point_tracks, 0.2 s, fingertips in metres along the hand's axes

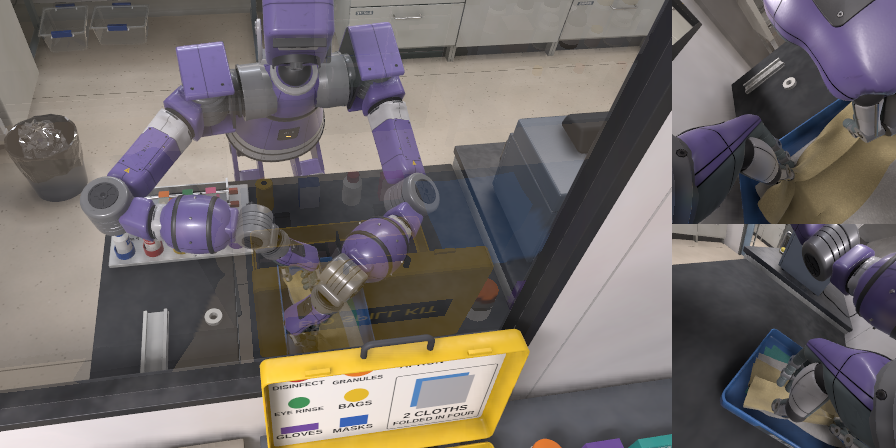R -87 118 1334, -14 65 75, 98 -3 21, 18, tips 15 30 124, 21 63 125, 4 63 125, -13 64 122. L -54 232 1269, 18 61 77, 97 -24 -3, 0, tips 16 -40 125, 22 -52 126, 3 -45 124, -12 -47 122. Base. Camera 1169, 5 -64 -76
0: (301.6, 242.0, 1.244)
1: (287.7, 275.8, 1.330)
2: (304.6, 275.0, 1.338)
3 thumb: (0.015, 0.030, 0.124)
4 index: (0.021, 0.063, 0.125)
5 middle: (0.004, 0.063, 0.125)
6 ring: (-0.013, 0.064, 0.122)
10: (296.8, 303.1, 1.176)
11: (314.1, 330.4, 1.268)
12: (305.0, 332.5, 1.269)
13 thumb: (0.016, -0.040, 0.125)
14 index: (0.022, -0.052, 0.126)
15 middle: (0.003, -0.045, 0.124)
16 ring: (-0.012, -0.047, 0.122)
base: (0.000, 0.000, 0.000)

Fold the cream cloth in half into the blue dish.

0: (301.6, 241.9, 1.244)
1: (287.7, 275.8, 1.330)
2: (304.6, 274.9, 1.338)
5 middle: (0.004, 0.064, 0.125)
10: (300.5, 301.0, 1.170)
11: (315.3, 328.8, 1.263)
12: (306.1, 330.8, 1.263)
13 thumb: (0.018, -0.072, 0.110)
14 index: (0.019, -0.032, 0.117)
15 middle: (0.005, -0.039, 0.121)
16 ring: (-0.012, -0.048, 0.121)
